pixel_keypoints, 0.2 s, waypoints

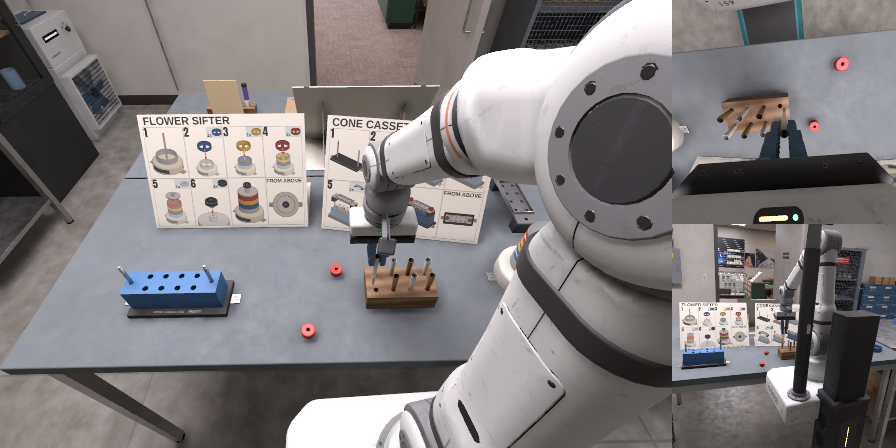R 79 67 637, 0 68 74, -100 1 -1, 10. Base. Camera 684, 0 -68 -73

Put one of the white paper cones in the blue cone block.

R524493472527558476514558475 B500500500
